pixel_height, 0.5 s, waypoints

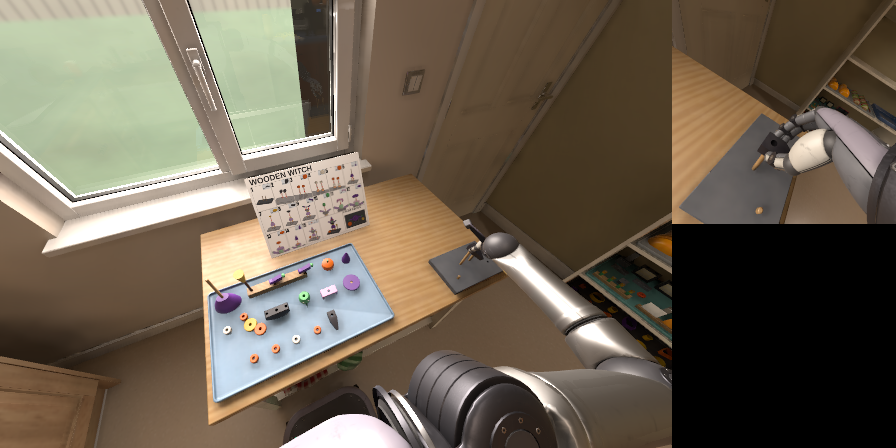R 451 595 418, -14 93 35, 93 0 38, 19, tips 13 23 104, 20 55 105, 6 54 105, -9 35 48. Base. Head -23 49. Camera 720, 0 75 66, 100 0 0

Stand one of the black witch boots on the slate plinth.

R469254087500501500485t501514496i499494498m500492497r500500500 B500500500 E496500
